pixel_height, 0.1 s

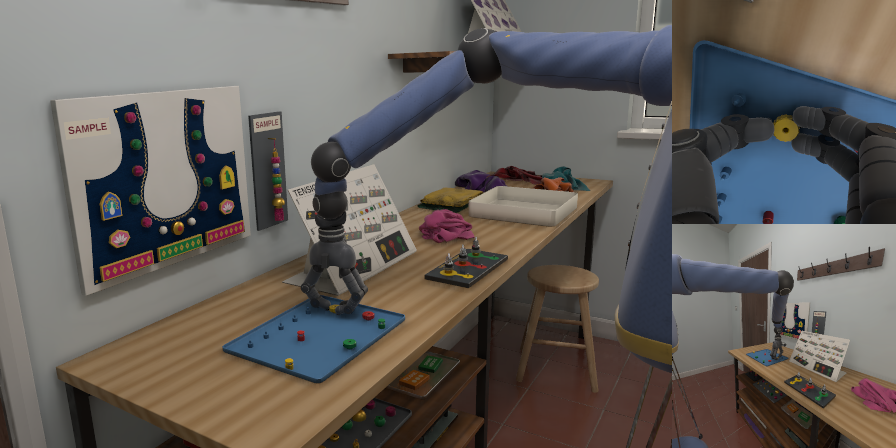R -25 570 1316, 0 100 0, 93 0 -38, 17, tips 0 -21 158, 15 18 160, -15 19 160. Camera 581, -1 26 96, 100 4 0

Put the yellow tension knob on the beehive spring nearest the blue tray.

R333304022500500500497t500502499i500498499m500498499
